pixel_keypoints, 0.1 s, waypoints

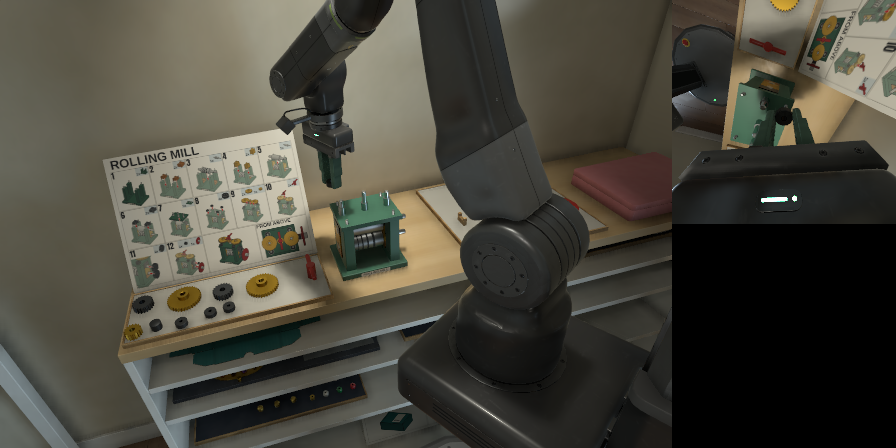R -9 -93 913, 8 83 55, -61 -40 69, 23. Camera 629, -9 -83 -55

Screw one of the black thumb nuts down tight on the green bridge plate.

R502345505511428515503425494
